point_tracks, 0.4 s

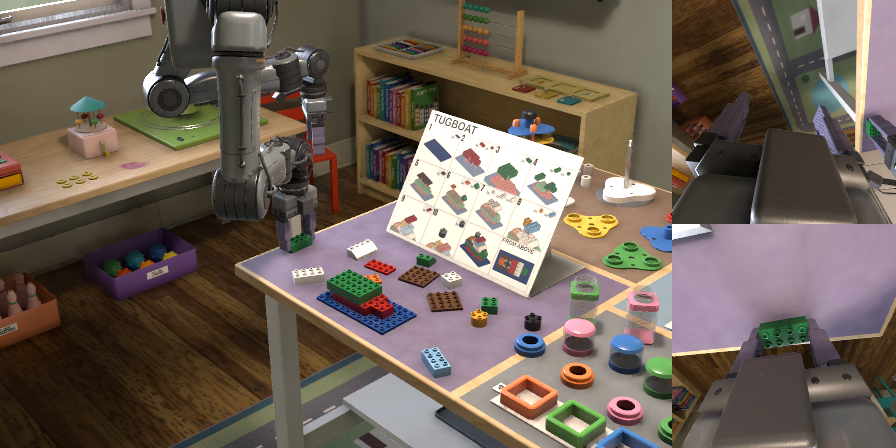R -88 35 2073, 4 90 43, -72 32 -61, 63. L -51 -205 2292, 3 90 44, 17 42 -89, 94. Base. Camera 952, -3 -90 -44
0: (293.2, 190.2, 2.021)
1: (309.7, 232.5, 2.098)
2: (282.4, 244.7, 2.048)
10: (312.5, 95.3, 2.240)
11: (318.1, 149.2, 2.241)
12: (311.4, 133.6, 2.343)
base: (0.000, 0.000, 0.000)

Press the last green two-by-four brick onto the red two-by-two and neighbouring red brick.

0: (294.0, 187.8, 2.014)
1: (308.9, 231.1, 2.088)
2: (284.8, 241.9, 2.044)
10: (312.5, 95.4, 2.240)
11: (318.1, 149.2, 2.241)
12: (311.4, 133.6, 2.343)
